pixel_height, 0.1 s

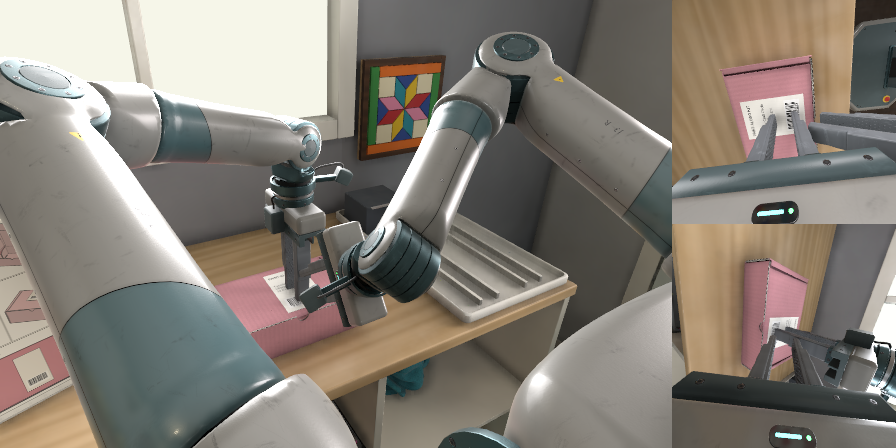R -32 411 590, -40 60 69, -30 -80 52, 30. L -61 451 639, 1 100 1, 51 1 -86, 28. Base. Camera 534, 1 46 89, 100 -1 0

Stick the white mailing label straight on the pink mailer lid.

R311283123500500500501 L297289077500500500501 B500500500
